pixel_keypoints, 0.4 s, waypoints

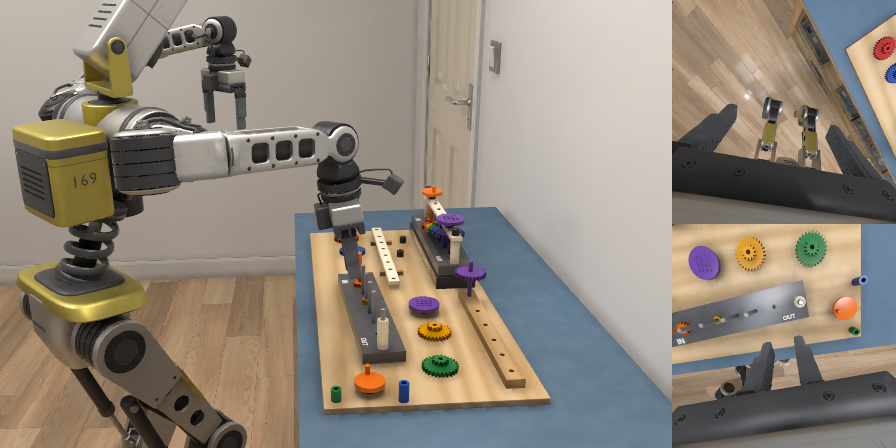R 27 69 1148, 15 93 34, 12 33 -94, 26. L -262 -245 1684, 1 94 33, 70 22 -67, 110. Base. Camera 610, -1 -94 -33

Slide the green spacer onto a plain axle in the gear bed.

R491576399498676404502699400 L386269500 B500500500
